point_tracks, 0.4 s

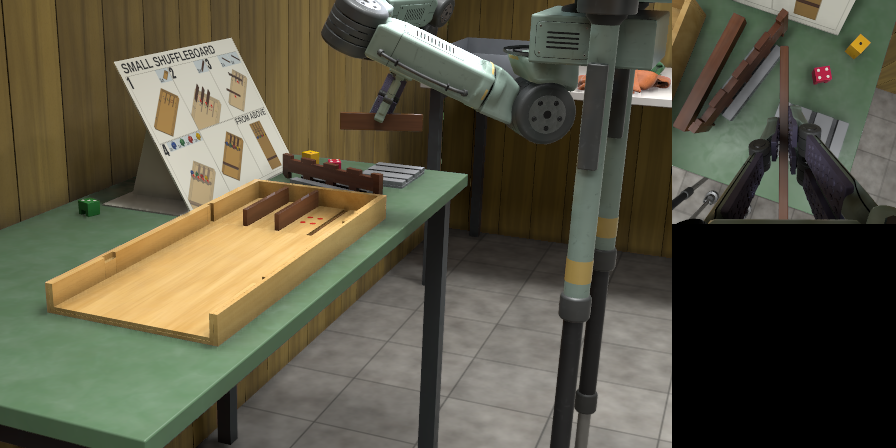R 97 -237 2065, -41 86 31, 8 -30 95, 8. Base. Camera 543, 1 -95 -30
0: (405.0, 60.7, 2.028)
1: (380.2, 113.2, 2.051)
2: (380.6, 110.7, 2.078)
base: (0.000, 0.000, 0.000)

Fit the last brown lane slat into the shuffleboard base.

0: (393.7, 62.2, 1.964)
1: (370.4, 117.4, 1.976)
2: (367.8, 115.4, 1.995)
